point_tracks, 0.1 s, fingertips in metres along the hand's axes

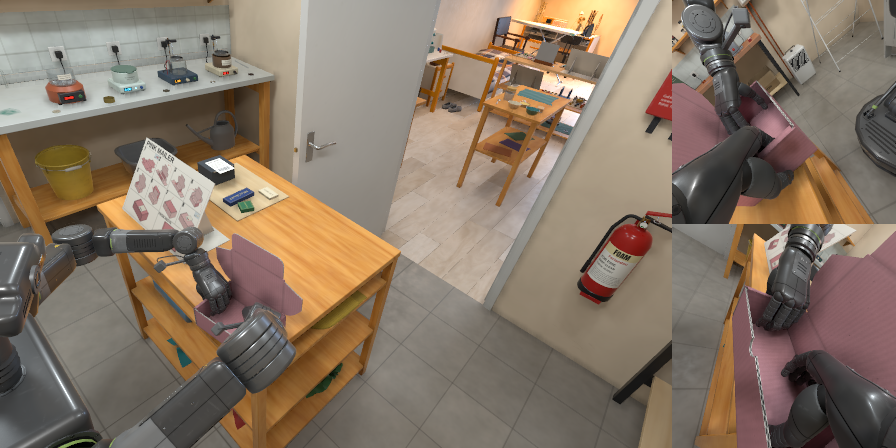R -242 318 1097, -11 78 61, -30 -62 73, 71, tips 15 2 124, 21 88 125, 4 89 125, -13 89 122, -28 91 108. L -376 255 1153, -11 79 60, -75 -47 47, 3, tips 16 -43 123, 20 -62 125, 4 -60 125, -12 -58 122, -28 -57 109. Base. Camera 1807, 11 -79 -60
0: (249.4, 306.9, 1.023)
1: (252.8, 347.6, 1.064)
2: (248.3, 321.2, 1.130)
3 thumb: (0.015, 0.002, 0.124)
4 index: (0.021, 0.088, 0.125)
5 middle: (0.004, 0.089, 0.125)
6 ring: (-0.013, 0.089, 0.122)
7 little: (-0.028, 0.091, 0.108)
10: (206.7, 279.7, 1.081)
11: (207.9, 305.4, 1.159)
12: (212.5, 309.8, 1.148)
13 thumb: (0.016, -0.043, 0.123)
14 index: (0.020, -0.062, 0.125)
15 middle: (0.004, -0.060, 0.125)
16 ring: (-0.012, -0.058, 0.122)
17 little: (-0.028, -0.057, 0.109)
base: (0.000, 0.000, 0.000)

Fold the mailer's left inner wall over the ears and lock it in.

0: (249.4, 310.4, 1.027)
1: (252.5, 350.2, 1.069)
2: (248.1, 324.4, 1.134)
3 thumb: (0.015, 0.005, 0.125)
5 middle: (0.004, 0.088, 0.125)
10: (206.8, 278.7, 1.080)
11: (208.3, 304.8, 1.157)
12: (212.2, 308.6, 1.147)
13 thumb: (0.017, -0.061, 0.116)
14 index: (0.020, -0.050, 0.122)
15 middle: (0.005, -0.055, 0.123)
16 ring: (-0.012, -0.055, 0.120)
